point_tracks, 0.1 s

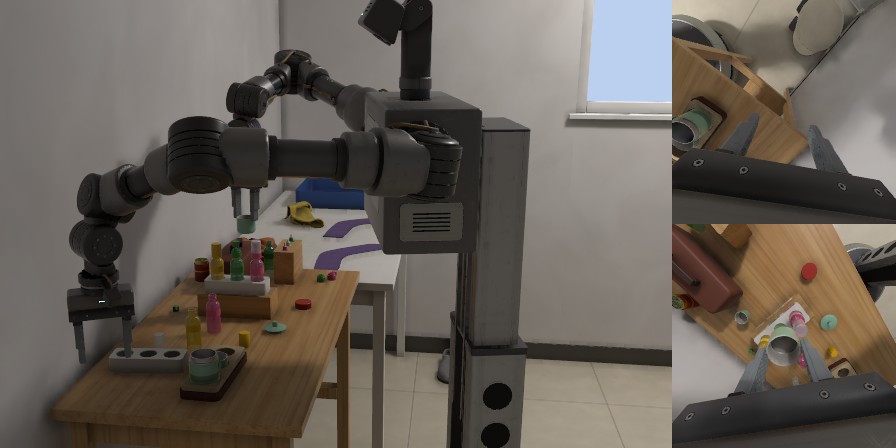R -226 -24 1947, 0 97 26, 81 15 -56, 46. L -416 232 1399, 0 97 25, -95 8 -30, 68. Camera 733, 0 -97 -26
0: (243.5, 166.4, 1.916)
1: (235.2, 211.7, 1.966)
2: (254.7, 215.5, 1.929)
10: (98.9, 288.8, 1.369)
11: (78.7, 354.9, 1.386)
12: (129.2, 348.5, 1.413)

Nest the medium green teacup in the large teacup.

0: (235.5, 173.8, 1.863)
1: (228.8, 220.5, 1.909)
2: (245.9, 223.9, 1.878)
10: (98.6, 289.0, 1.369)
11: (78.3, 355.2, 1.386)
12: (128.8, 348.8, 1.413)
